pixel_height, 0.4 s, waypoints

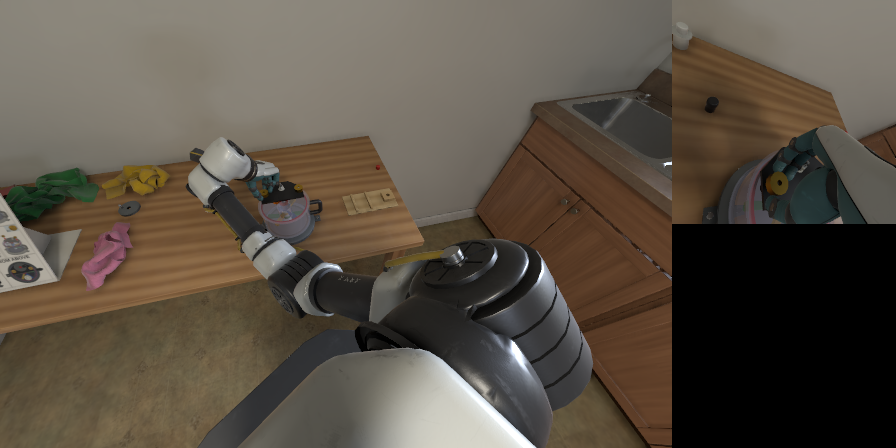R -214 545 533, 0 100 -3, 33 3 94, 25, tips 16 26 125, 24 66 125, 6 66 125, -10 43 56, -22 42 51. Base. Head -43 53. Camera 690, 0 80 61, 100 0 0

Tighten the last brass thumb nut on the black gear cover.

R263191146500400503501t500500500i500500500m500502500r500500503l500498502 B500500500 E501500
